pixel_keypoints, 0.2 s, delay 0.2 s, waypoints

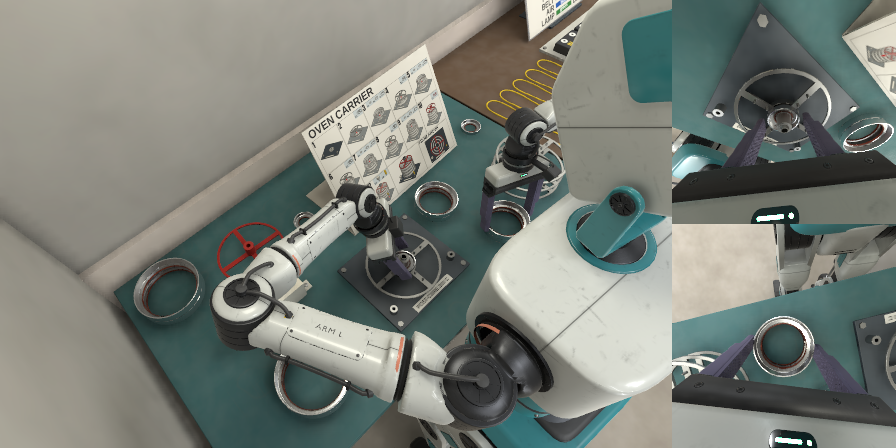R 419 -16 1004, 15 69 71, -94 32 -12, 108. L 157 83 952, 46 49 74, 0 -83 55, 69. Base. Camera 895, -8 -55 -83

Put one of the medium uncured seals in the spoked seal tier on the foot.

R679424482692470483649493484 L547508480564521483569571482 B499500500
